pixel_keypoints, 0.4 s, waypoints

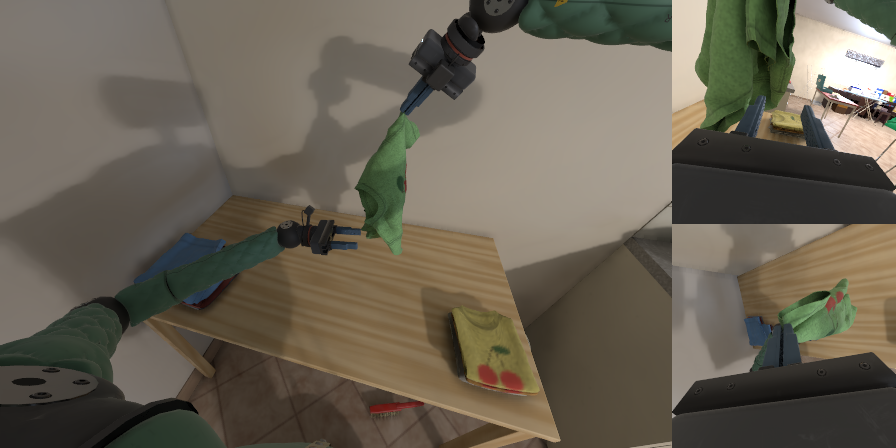R 155 -254 508, -40 35 85, 86 47 21, 2. L 56 42 684, 96 5 -26, -23 61 -75, 50. Base. Camera 1555, 0 -75 -66

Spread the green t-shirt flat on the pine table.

R616244499567320500573327498 L483517504520532496524509493 B500500500
